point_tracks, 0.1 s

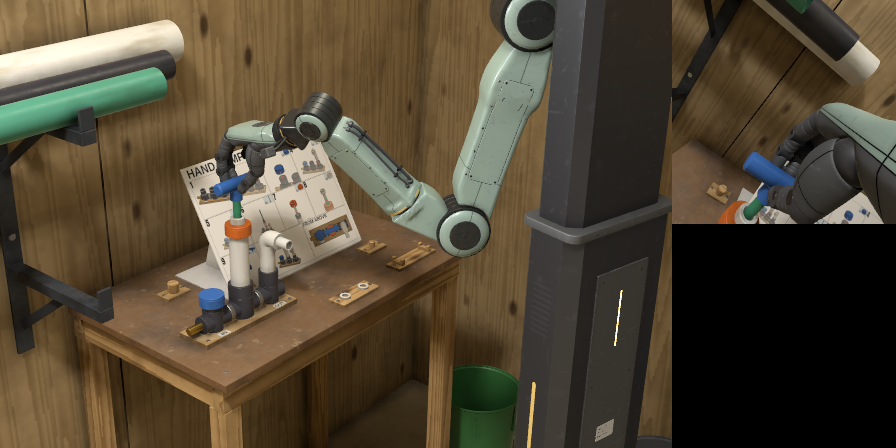R -194 -85 1996, -28 75 60, -70 -59 41, 19, tips 19 38 148, 31 75 149, 8 76 149, -14 52 68. Base. Camera 1801, 0 -92 -40
0: (249.6, 130.0, 1.923)
1: (241.9, 185.2, 1.988)
2: (228.9, 173.9, 2.003)
3: (0.019, 0.038, 0.148)
4: (0.031, 0.075, 0.149)
5: (0.008, 0.076, 0.149)
6: (-0.014, 0.052, 0.068)
base: (0.000, 0.000, 0.000)

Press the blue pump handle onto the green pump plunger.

0: (249.9, 132.2, 1.925)
1: (239.7, 185.0, 1.992)
2: (231.8, 178.1, 2.002)
3: (0.023, 0.069, 0.136)
4: (0.029, 0.060, 0.144)
5: (0.007, 0.061, 0.143)
6: (-0.014, 0.052, 0.067)
